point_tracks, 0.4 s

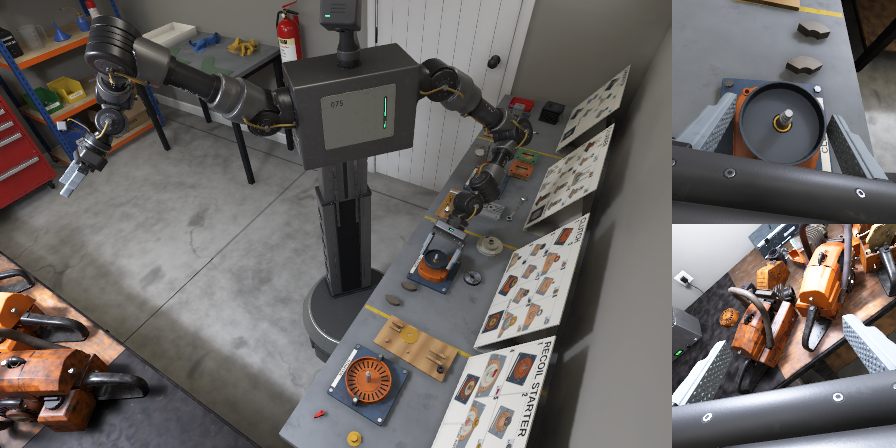R -721 -103 1059, -58 82 -4, -55 -35 76, 110. L 333 115 1317, -48 87 8, -74 -45 50, 90. Base. Camera 1100, -6 -70 -71
0: (92.2, 148.0, 1.063)
1: (66.0, 191.4, 1.009)
2: (64.5, 177.9, 1.108)
10: (453.6, 226.1, 1.307)
11: (421.3, 249.6, 1.344)
12: (449.9, 266.1, 1.289)
base: (0.000, 0.000, 0.000)

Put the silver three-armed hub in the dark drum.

0: (92.2, 147.9, 1.063)
1: (66.0, 191.3, 1.009)
2: (64.5, 177.8, 1.108)
10: (454.6, 220.8, 1.290)
11: (422.0, 244.9, 1.327)
12: (451.1, 261.2, 1.272)
